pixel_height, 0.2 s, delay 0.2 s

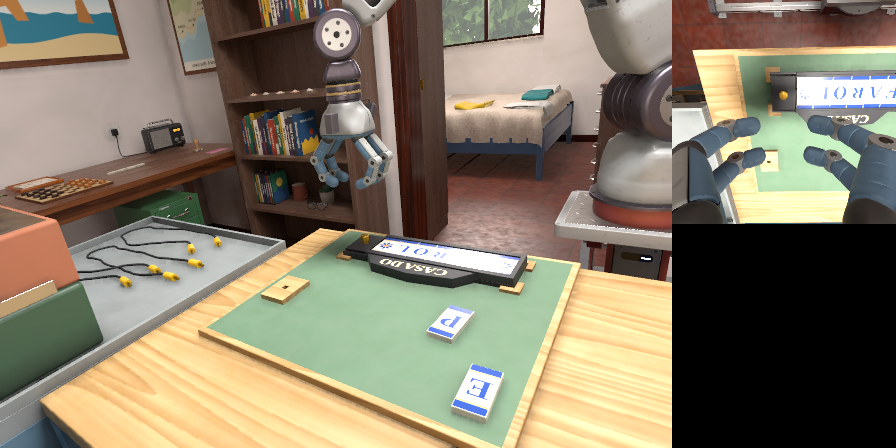R 4 216 745, -1 100 -2, 82 0 -58, 46, tips 18 -31 131, 18 31 132, -18 29 131, -18 -28 131. Base. Camera 369, -4 36 93, 99 12 0

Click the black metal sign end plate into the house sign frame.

R352179162501500498499t500500500i500499499m500502500r500498500 B500500500
